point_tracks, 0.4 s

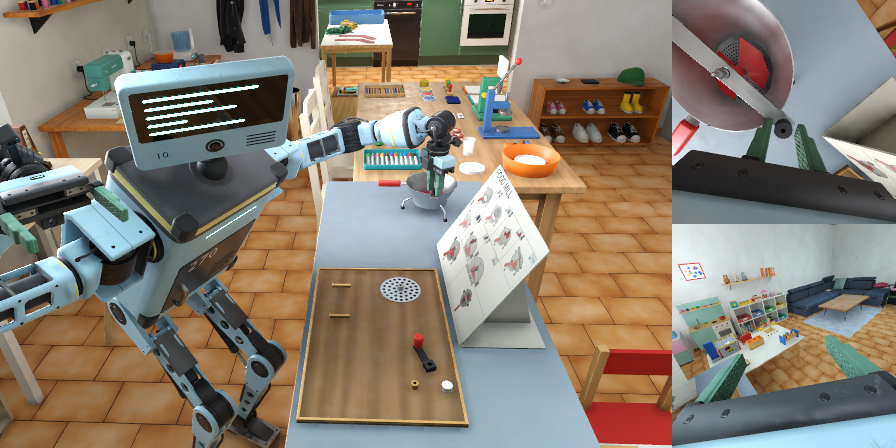R -343 3 658, 76 45 -47, -64 33 -70, 110. L 305 -108 1529, 2 86 51, 43 45 -78, 32. Base. Camera 823, -3 -86 -51
0: (34.8, 187.4, 0.714)
1: (122.8, 210.0, 0.703)
2: (24.5, 242.8, 0.612)
10: (436.9, 152.0, 1.467)
11: (438.6, 191.6, 1.508)
12: (428.8, 184.9, 1.549)
base: (0.000, 0.000, 0.000)

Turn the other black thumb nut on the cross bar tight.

10: (436.5, 152.3, 1.469)
11: (437.0, 191.0, 1.516)
12: (429.7, 186.0, 1.546)
